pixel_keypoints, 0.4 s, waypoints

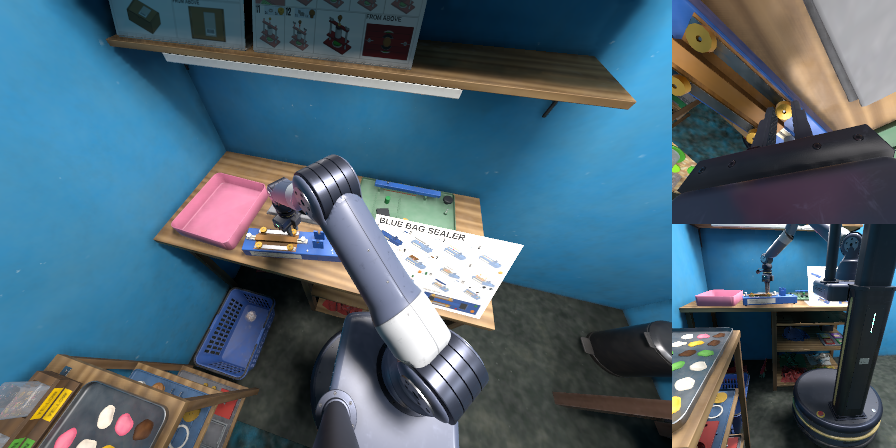R -168 24 873, 0 56 83, 55 -70 47, 23. Base. Head 14 56. Camera 1605, 0 -56 -83

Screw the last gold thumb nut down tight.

R451480500452515497461500503 B500500500
